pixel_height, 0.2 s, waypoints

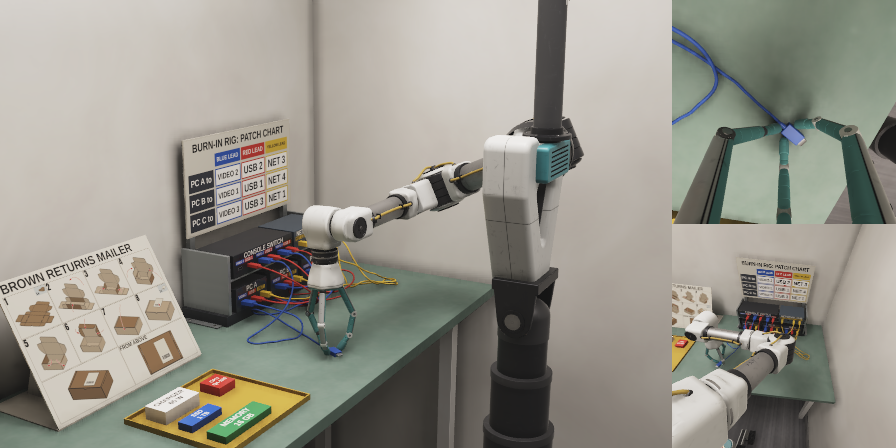R -19 768 1865, 4 100 -5, 73 -6 -68, 21, tips 0 -11 200, 21 12 199, -13 8 200. Base. Camera 781, 0 25 97, 100 0 0

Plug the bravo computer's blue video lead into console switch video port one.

R328347012500500500491t500504500i491494500m508495500 B500500500
